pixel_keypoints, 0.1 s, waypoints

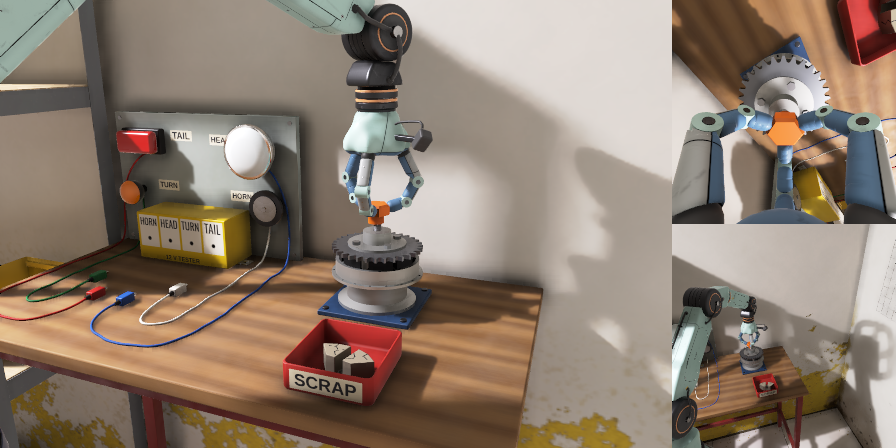R 60 -17 843, 2 96 28, -99 6 -13, 31, tips 0 -22 132, 20 13 132, -20 13 132. Camera 365, -1 -96 -28

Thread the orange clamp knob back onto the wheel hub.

R539365503551484500528486503t500520487i476484480m524485481
